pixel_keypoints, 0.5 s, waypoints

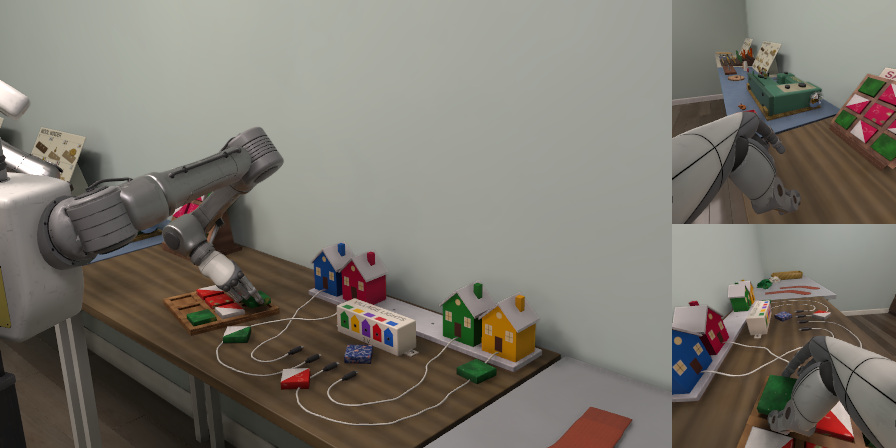R -201 176 1858, 57 65 50, 44 28 -85, 33, tips 13 17 134, 17 84 136, 7 49 68, -11 47 60. L -677 41 2048, 57 65 51, 52 19 -83, 38, tips 13 -14 134, 16 -88 135, 7 -47 80, -11 -43 71. Base. Camera 745, -5 -96 -29

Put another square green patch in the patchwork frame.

R388563502416604499421612506t499514498i500486498m500500500r500500500 L218478500t501500500i500501500m500500500r500500499 B500500500
